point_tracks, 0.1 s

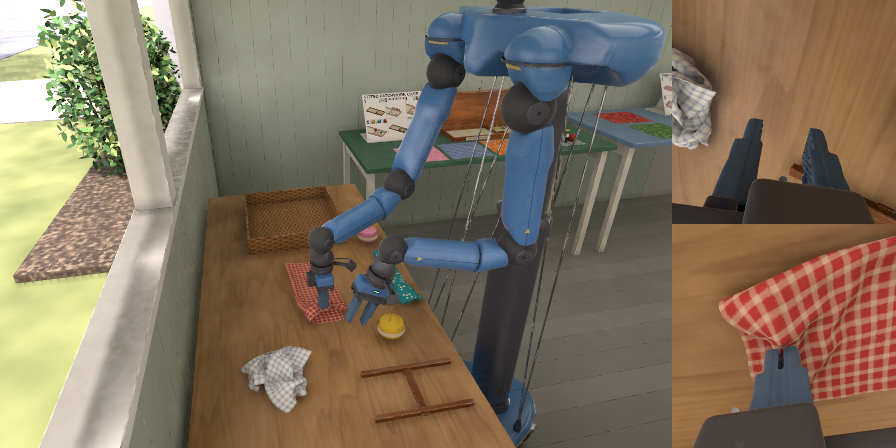R -38 242 1408, 2 88 47, -25 -45 85, 2. L 56 254 1246, -40 85 35, 89 27 37, 34. Base. Camera 929, -2 -88 -48
0: (321.2, 269.4, 1.351)
1: (323.3, 304.2, 1.399)
2: (321.7, 299.9, 1.417)
10: (374.8, 281.5, 1.204)
11: (364.4, 318.8, 1.256)
12: (346.9, 315.0, 1.236)
base: (0.000, 0.000, 0.000)

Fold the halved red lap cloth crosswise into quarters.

0: (321.0, 268.2, 1.350)
1: (323.4, 303.1, 1.397)
2: (321.6, 298.6, 1.417)
10: (374.7, 281.5, 1.204)
11: (364.3, 318.9, 1.256)
12: (346.9, 315.0, 1.236)
